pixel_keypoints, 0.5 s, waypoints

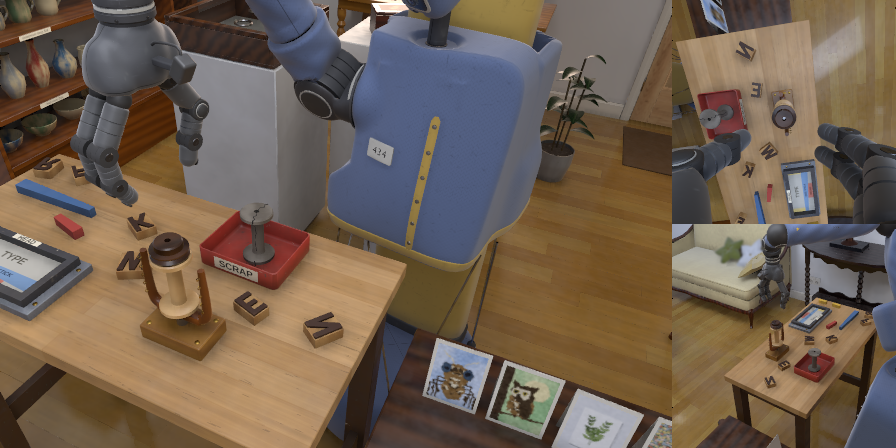R -222 -69 651, -4 80 60, -59 46 -66, 80, tips 0 -52 177, 15 50 178, -15 50 178. Base. Camera 646, 4 -80 -60

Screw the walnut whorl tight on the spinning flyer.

done
